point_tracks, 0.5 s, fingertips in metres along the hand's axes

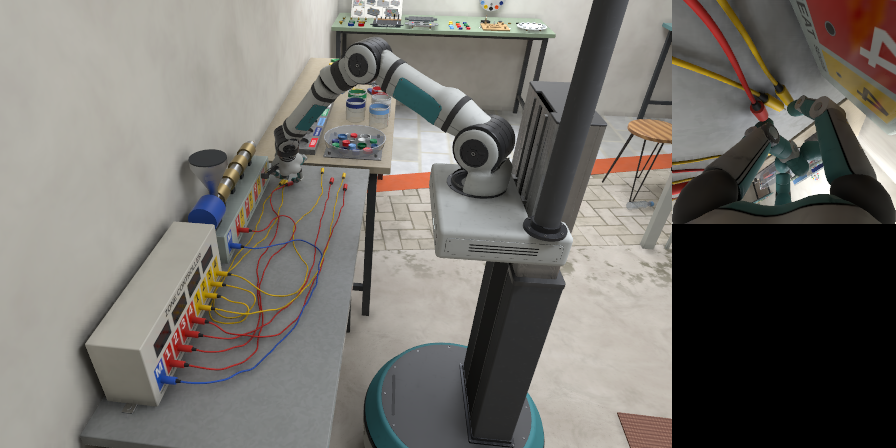R -171 -172 1764, -7 38 92, 21 -90 38, 38, tips 0 28 100, 20 -6 147, 16 21 107, -17 21 107, -21 -8 148. Base. Camera 872, 0 -83 -56
0: (286.5, 158.2, 1.654)
1: (285.2, 181.9, 1.753)
2: (289.3, 167.9, 1.776)
3 thumb: (0.000, 0.028, 0.100)
4 index: (0.020, -0.006, 0.147)
5 middle: (0.016, 0.021, 0.107)
6 ring: (-0.017, 0.021, 0.107)
7 little: (-0.021, -0.008, 0.148)
base: (0.000, 0.000, 0.000)

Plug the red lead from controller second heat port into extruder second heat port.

0: (283.2, 153.6, 1.608)
1: (285.4, 177.7, 1.710)
2: (288.3, 162.9, 1.730)
4 index: (0.019, -0.007, 0.147)
5 middle: (0.016, 0.021, 0.108)
6 ring: (-0.016, 0.022, 0.108)
7 little: (-0.019, -0.006, 0.146)
